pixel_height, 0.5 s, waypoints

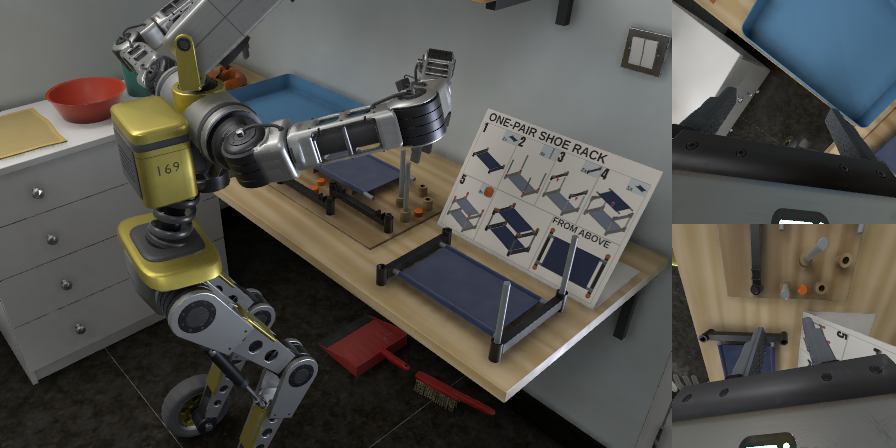R 184 651 1285, -9 99 8, 57 -1 82, 45. L -327 597 1863, 4 96 29, 90 10 -43, 110. Base. Camera 859, -1 55 84, 100 1 0

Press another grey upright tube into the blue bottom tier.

R408149201503503506500 L228049262 B500500500
